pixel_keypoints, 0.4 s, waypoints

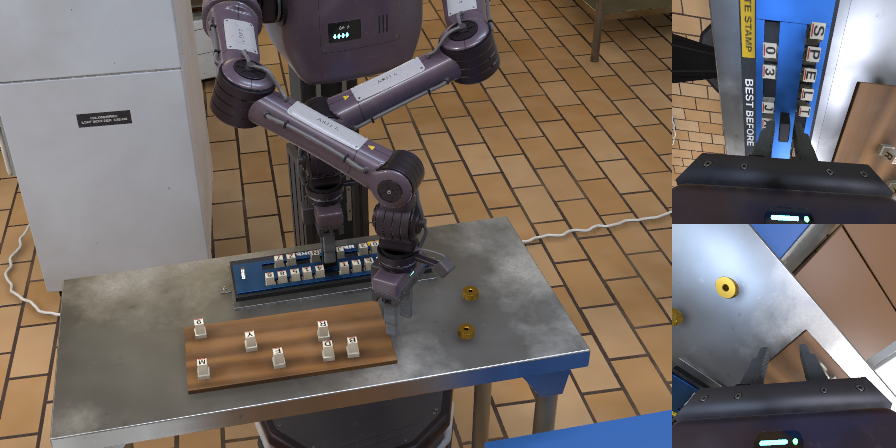R 109 165 1650, 5 83 55, -48 50 -72, 44. L -15 53 1840, 4 83 55, 19 54 -82, 26. Base. Camera 1118, -4 -83 -55

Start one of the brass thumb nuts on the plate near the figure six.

R561557500570625500554657500 L491442490496531491491512491 B500500500
